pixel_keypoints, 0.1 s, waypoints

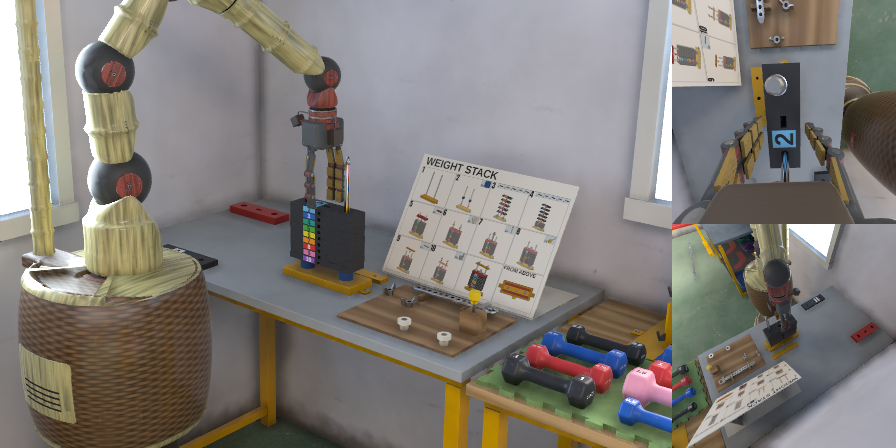R -28 -63 2299, 0 95 31, -66 23 -72, 68. Base. Camera 1562, 1 -95 -30

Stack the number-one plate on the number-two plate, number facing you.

R481375493495447494469459494 B500500500
